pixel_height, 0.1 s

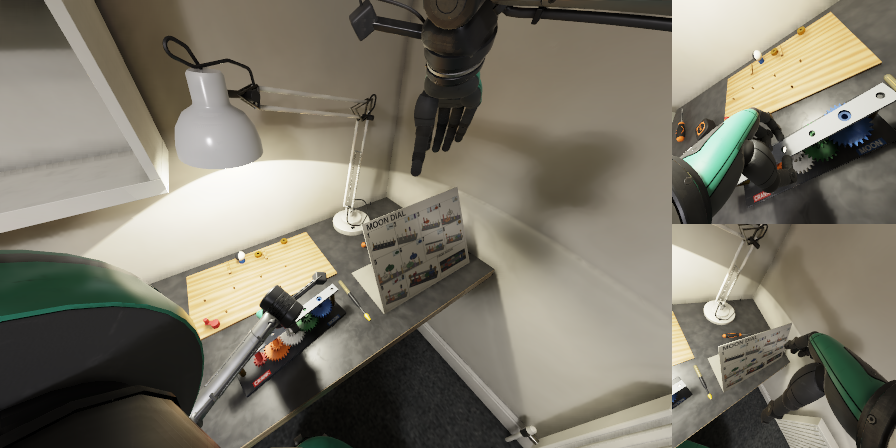R 147 147 369, 0 100 0, 47 0 88, 96, tips 15 -12 123, 21 106 124, 4 106 125, -13 107 122, -28 104 102. L -137 584 309, 15 99 -5, 66 -14 -73, 14, tips 17 -26 108, 19 -65 108, 6 -45 62, -10 -43 56, -22 -42 50. Base. Camera 671, -1 62 78, 100 2 0

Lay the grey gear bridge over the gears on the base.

R423154524 L289323082500500500486t500494497i501507496m500500500r500500500l501501501 B500500500
